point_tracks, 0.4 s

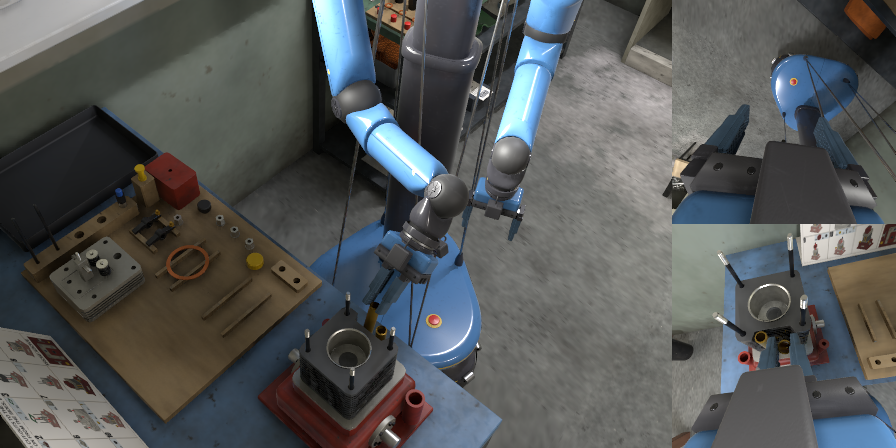R 72 139 1213, -52 83 18, -73 -55 41, 19. L 341 5 1540, -2 63 78, -94 -29 21, 94. Base. Camera 2040, 2 -63 -78
0: (412.7, 245.4, 1.191)
1: (384.2, 308.5, 1.205)
2: (367.5, 295.3, 1.221)
10: (498.9, 189.4, 1.447)
11: (462.9, 217.8, 1.552)
12: (512.9, 232.6, 1.529)
base: (0.000, 0.000, 0.000)

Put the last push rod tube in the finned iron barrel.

0: (407.3, 249.2, 1.183)
1: (376.3, 309.3, 1.207)
2: (367.7, 302.5, 1.215)
10: (498.9, 189.4, 1.447)
11: (463.0, 217.9, 1.552)
12: (513.0, 232.6, 1.529)
